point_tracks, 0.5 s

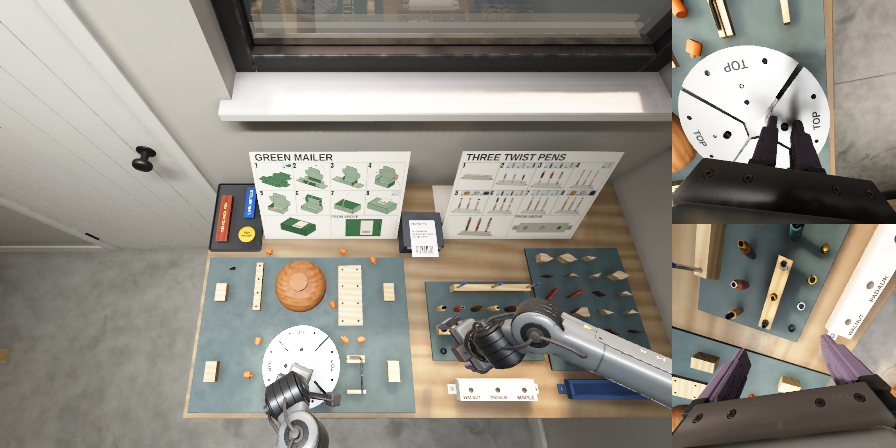R 299 295 768, 0 36 93, 51 80 -31, 94. L -91 399 782, 0 36 93, -36 87 -34, 20. Base. Head 0 69. Camera 1812, 0 -36 -93
0: (477.6, 342.9, 0.656)
1: (442.4, 322.3, 0.785)
2: (471.8, 365.0, 0.750)
10: (292.7, 388.9, 0.670)
11: (295.5, 390.9, 0.775)
12: (301.8, 374.3, 0.789)
base: (0.000, 0.000, 0.000)
head: (0.001, 1.200)

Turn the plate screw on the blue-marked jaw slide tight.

0: (477.7, 343.1, 0.656)
1: (442.4, 322.5, 0.785)
2: (471.8, 365.2, 0.750)
10: (292.8, 388.9, 0.670)
11: (297.1, 386.6, 0.779)
12: (300.4, 378.3, 0.785)
